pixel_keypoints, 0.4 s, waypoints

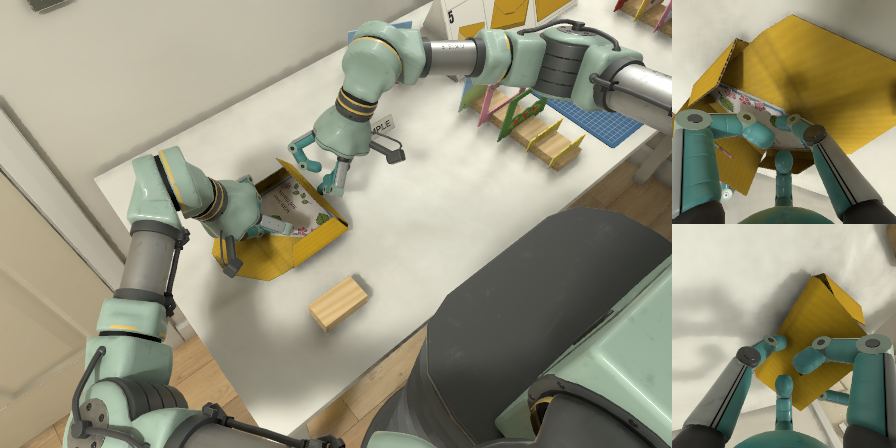R -25 -62 822, -34 71 62, -72 23 -66, 13, tips 0 -5 149, 16 10 108, -17 10 108. L -115 3 808, 38 22 90, -69 71 12, 11, tips 0 -3 145, 17 -9 108, -17 -10 108. Base. Camera 1496, -1 -54 -84

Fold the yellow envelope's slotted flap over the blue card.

R493363479474451478463455483t500506497i500500500m500500501 L390483517420527516441493514t500539512i500500500m500501500 B500500500
